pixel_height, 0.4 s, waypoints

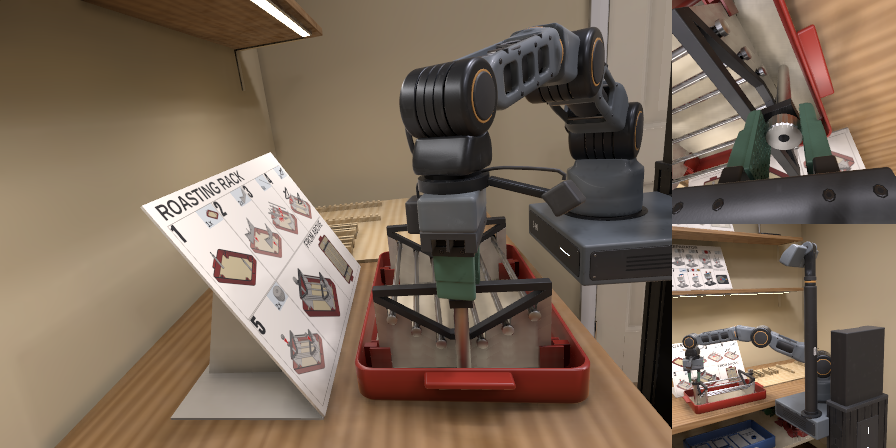R 107 197 401, 0 100 0, -42 0 -91, 29. Base. Camera 332, -4 28 96, 99 14 0

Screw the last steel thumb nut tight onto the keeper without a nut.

R457280133501606499471
